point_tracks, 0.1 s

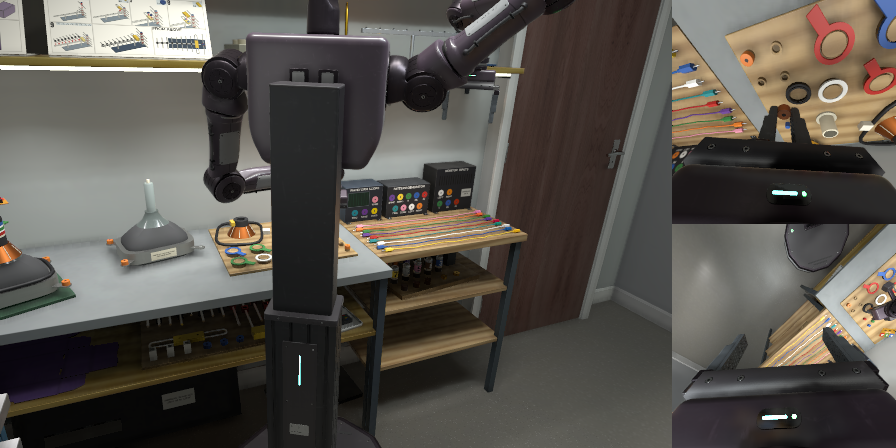R 354 -289 1223, -3 93 36, -95 -15 29, 110. L -23 -11 1579, -5 76 65, -100 -1 -7, 18. Base. Camera 661, 3 -93 -36
0: (472.8, 68.8, 1.180)
1: (491.6, 117.6, 1.204)
2: (442.0, 113.9, 1.242)
10: (329.6, 192.2, 1.501)
11: (322.8, 219.8, 1.578)
12: (333.7, 219.9, 1.580)
base: (0.000, 0.000, 0.000)

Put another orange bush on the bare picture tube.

0: (472.7, 68.8, 1.179)
1: (491.6, 117.6, 1.204)
2: (441.9, 113.9, 1.242)
10: (319.1, 191.5, 1.507)
11: (314.4, 219.2, 1.583)
12: (320.2, 219.1, 1.586)
